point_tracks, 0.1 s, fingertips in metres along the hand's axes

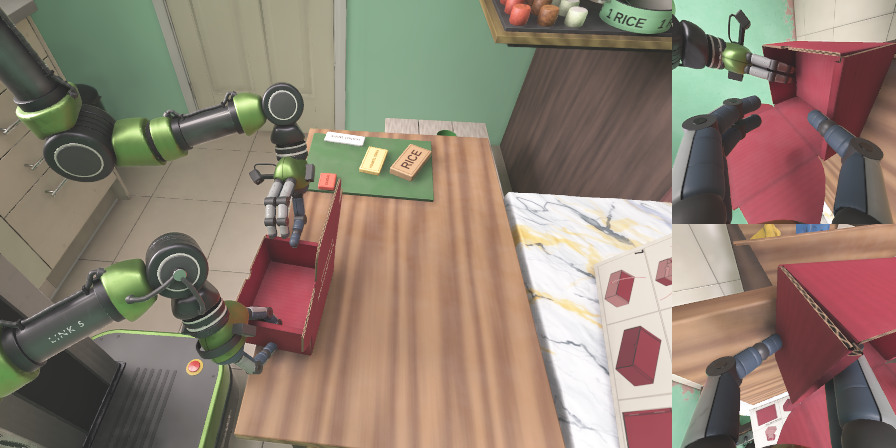R -110 200 669, 45 37 81, 3 -92 40, 3, tips 0 -9 142, 12 12 144, -12 10 146. L -88 18 709, -6 96 -27, 28 28 92, 51, tips 0 35 146, 12 -33 147, -12 -33 147. Base. Camera 663, -1 -66 -75
0: (221.9, 329.9, 0.572)
1: (269.7, 347.5, 0.665)
2: (271.0, 333.3, 0.674)
3 thumb: (0.000, -0.009, 0.142)
4 index: (0.012, 0.012, 0.144)
5 middle: (-0.012, 0.010, 0.146)
10: (292.0, 171.7, 0.742)
11: (293.6, 238.0, 0.742)
12: (277.8, 228.0, 0.677)
13 thumb: (0.000, 0.035, 0.146)
14 index: (0.012, -0.033, 0.147)
15 middle: (-0.012, -0.033, 0.147)
base: (0.000, 0.000, 0.000)

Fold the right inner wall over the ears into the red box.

0: (223.1, 326.8, 0.577)
1: (270.1, 346.8, 0.668)
2: (271.5, 334.5, 0.676)
3 thumb: (0.000, 0.012, 0.130)
4 index: (0.012, -0.002, 0.139)
5 middle: (-0.012, -0.014, 0.134)
10: (292.0, 171.9, 0.742)
11: (293.7, 238.2, 0.742)
12: (278.0, 228.2, 0.677)
15 middle: (-0.012, -0.033, 0.146)
